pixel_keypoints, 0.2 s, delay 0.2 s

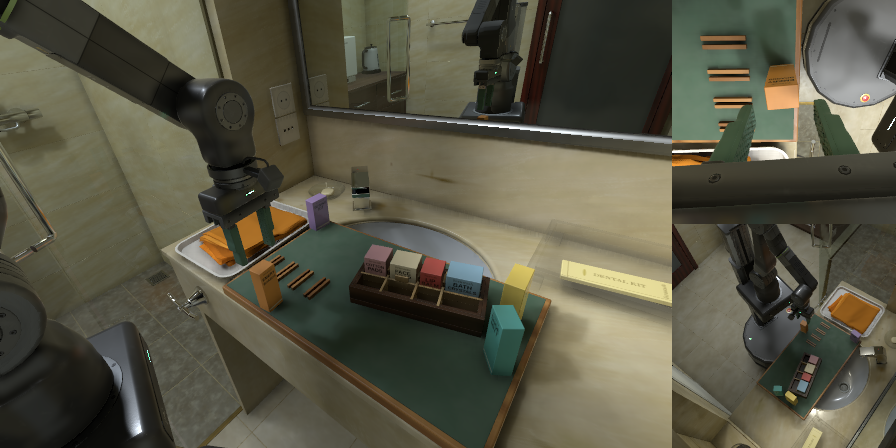R -135 39 552, 10 85 52, -58 47 -67, 52. Camera 463, -10 -85 -52

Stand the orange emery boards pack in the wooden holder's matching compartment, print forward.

R403443509435524508404557510
